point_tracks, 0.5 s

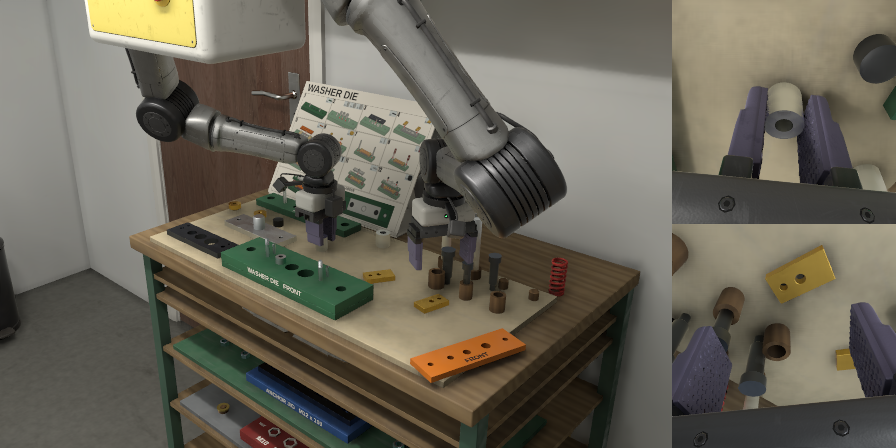R 181 56 1210, 2 92 40, -97 11 -22, 82. L -30 24 1449, 1 92 39, 69 -29 66, 24. Base. Camera 635, -1 -92 -39
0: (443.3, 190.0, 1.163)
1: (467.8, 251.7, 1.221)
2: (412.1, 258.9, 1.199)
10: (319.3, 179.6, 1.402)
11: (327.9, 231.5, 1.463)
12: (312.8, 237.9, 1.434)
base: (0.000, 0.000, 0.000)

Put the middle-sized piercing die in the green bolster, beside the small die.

10: (309.9, 167.7, 1.345)
11: (317.7, 222.8, 1.403)
12: (305.1, 228.0, 1.380)
